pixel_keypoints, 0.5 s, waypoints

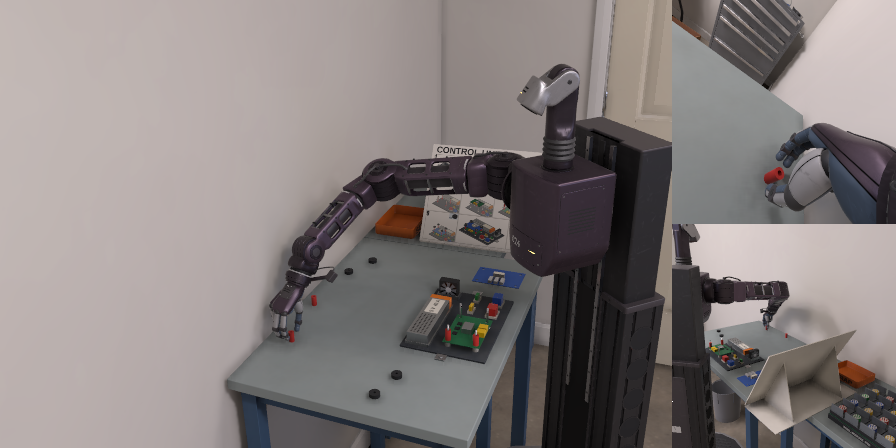R -109 260 1791, 6 91 41, -64 35 -68, 28, tips 13 19 104, 20 60 105, 6 60 105, -9 34 56, -18 32 50. Base. Camera 992, -5 -91 -41

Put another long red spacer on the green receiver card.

R450596501460655500448666502t500504500i500496500m500496500r500500500l500500500 B500500500
